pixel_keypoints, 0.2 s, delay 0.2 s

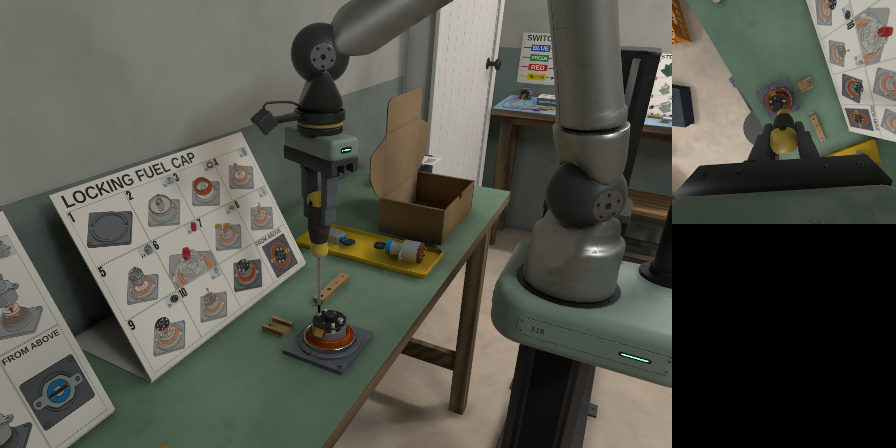R -25 -17 777, -2 92 39, -64 -31 70, 31. Base. Camera 1327, 1 -91 -40

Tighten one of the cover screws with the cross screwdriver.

R480361500488481523474481477 B500500500
